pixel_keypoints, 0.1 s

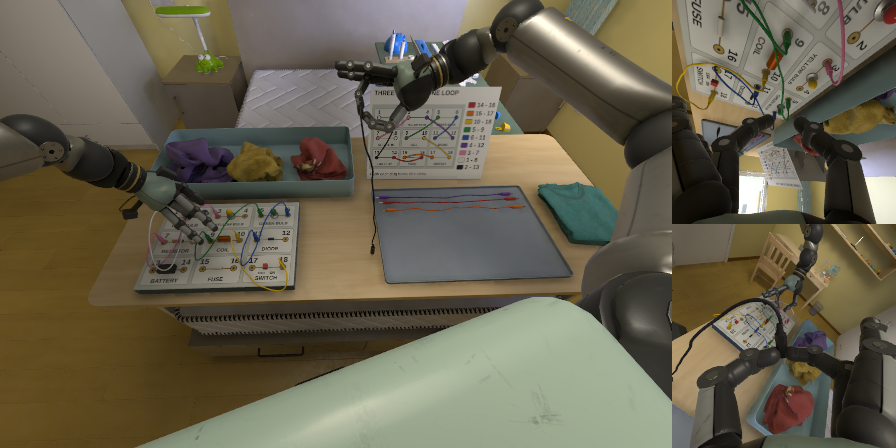R 47 -228 532, -90 41 16, -42 -90 -11, 5, tips 0 -13 129, 23 88 140, 0 9 130, -23 91 138. L -343 -45 661, 44 30 85, -49 -71 51, 22, tips 0 21 145, 23 -102 129, 0 -19 147, -23 -99 132. Base. Head -19 54. Camera 687, 0 -58 -81

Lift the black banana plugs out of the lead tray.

R571268456513307421510295432t500503499i500500500m500496498r500500500 L316443499363463502366483496t500500500i500500500m500500500r500496496 B500500500 E500500
